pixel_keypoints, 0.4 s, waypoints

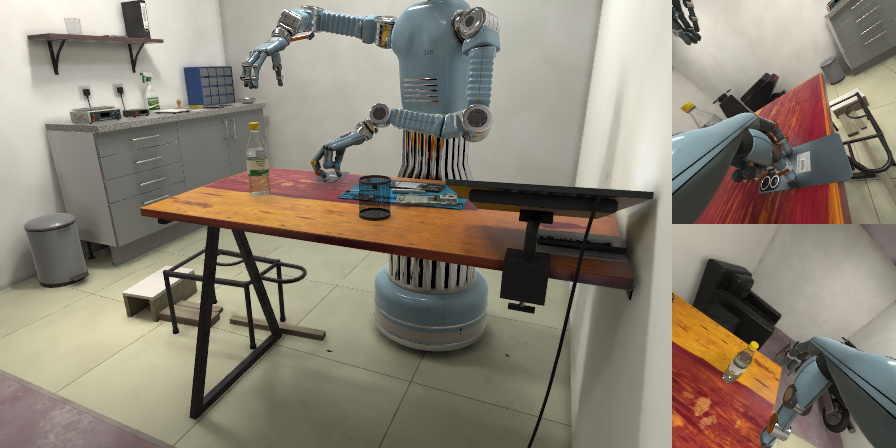R -217 -447 1403, 3 94 33, -52 30 -80, 108, tips 16 23 127, 25 155 127, 7 155 127, -11 156 122, -28 155 104. L -14 -171 1475, 2 94 33, 100 -3 2, 33, tips 16 -65 127, 26 -114 127, 6 -114 127, -9 -63 72, -21 -61 63. Camera 1067, -3 -94 -33

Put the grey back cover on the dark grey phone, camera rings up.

R428228500t500500500i500500500m500500500l500502499 L499367521509420520490420521t500501500i500500500m500500500r500500499l501500500
